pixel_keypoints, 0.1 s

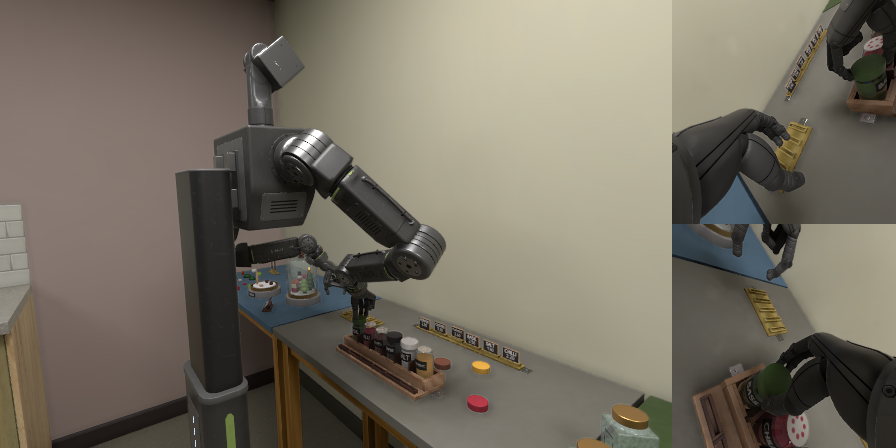R 77 294 1149, 4 99 10, 44 -11 89, 38, tips 14 9 105, 21 60 106, 6 59 105, -9 36 47, -18 35 42. L 1 241 1311, 4 99 11, -100 4 -6, 45, tips 13 -10 105, 20 -68 105, 6 -68 106, -9 -34 55, -18 -33 50. Base. Camera 1341, -3 -99 -11

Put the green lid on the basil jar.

R522582500521642505526635495t501503499i499499499m500499500r500499500l500500500 L498550500489600500509598500t500500500i500501500r500500500l500500500 B500500500
